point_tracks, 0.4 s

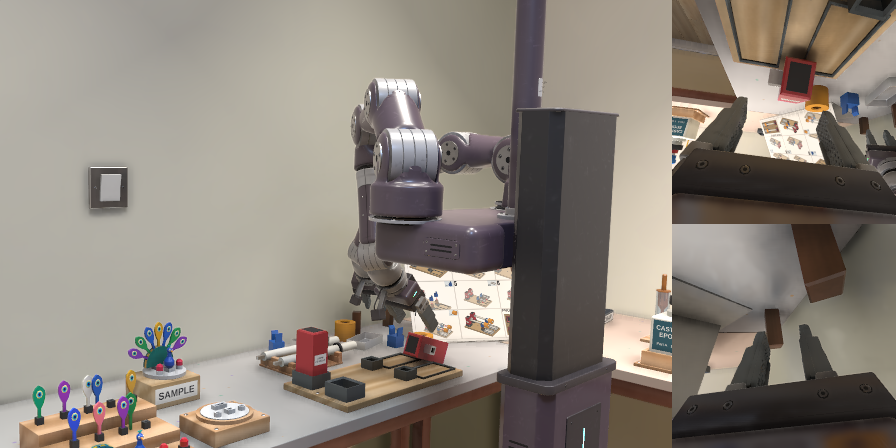R 112 221 2121, 19 66 73, -95 -7 30, 36. L 180 217 1718, 43 68 59, -72 -13 68, 82. Base. Camera 509, 2 -99 -10
0: (368.6, 276.2, 2.033)
1: (385.1, 303.4, 2.112)
2: (365.5, 301.5, 2.129)
10: (394.1, 285.2, 1.648)
11: (397.2, 314.2, 1.753)
12: (433.0, 324.1, 1.683)
base: (0.000, 0.000, 0.000)

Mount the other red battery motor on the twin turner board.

0: (368.7, 276.1, 2.033)
1: (385.2, 303.4, 2.112)
2: (365.6, 301.4, 2.129)
10: (394.7, 290.3, 1.655)
11: (399.9, 319.5, 1.756)
12: (431.0, 328.4, 1.695)
